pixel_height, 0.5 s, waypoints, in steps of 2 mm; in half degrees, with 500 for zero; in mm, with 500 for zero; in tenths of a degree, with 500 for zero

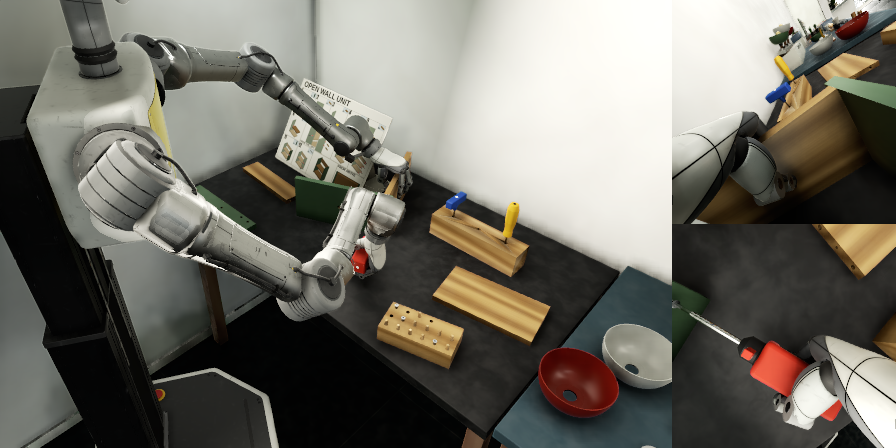R 43 946 1063, -72 59 36, 54 81 -24, 0, tips 17 38 130, 24 60 133, 5 43 125, -11 55 127. L 192 911 1335, 20 98 -6, -92 21 33, 10, tips 16 -32 133, 26 -57 136, 5 -58 135, -11 -59 132. Base. Camera 1736, 0 61 79, 100 0 0

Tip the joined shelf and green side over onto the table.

R351258395502500502500t492520494i499489496m500496498r500499500 L395196406500500500490t504465485i494523489m500511494r499508497 B500501500
